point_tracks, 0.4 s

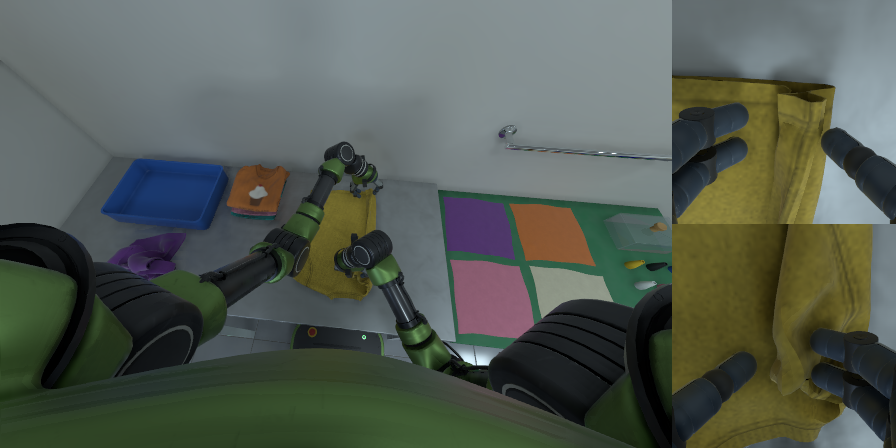R 64 156 765, 21 44 87, 97 0 -23, 32, tips 0 -25 145, 12 24 146, -12 24 146. L 120 -124 910, 18 40 90, 98 -4 -18, 44, tips 0 31 145, 12 -29 146, -12 -29 147. Base. Head 5 62. Camera 784, 0 -47 -88
0: (348.6, 259.4, 0.661)
1: (346.7, 269.9, 0.771)
2: (362.2, 270.7, 0.759)
3: (0.000, -0.025, 0.145)
4: (0.012, 0.024, 0.146)
5: (-0.012, 0.024, 0.146)
10: (363.5, 173.2, 0.803)
11: (373.8, 191.0, 0.904)
12: (357.5, 192.0, 0.916)
13: (0.000, 0.031, 0.145)
14: (0.012, -0.029, 0.146)
15: (-0.012, -0.029, 0.147)
base: (0.000, 0.000, 0.000)
head: (0.089, 1.083)

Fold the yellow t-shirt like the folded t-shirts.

0: (345.2, 258.7, 0.660)
1: (341.1, 269.2, 0.771)
2: (356.9, 270.3, 0.762)
3: (0.000, -0.026, 0.145)
10: (359.9, 174.5, 0.807)
11: (366.2, 192.6, 0.915)
12: (349.6, 192.4, 0.918)
13: (0.000, 0.032, 0.145)
14: (0.012, -0.030, 0.146)
15: (-0.012, -0.030, 0.146)
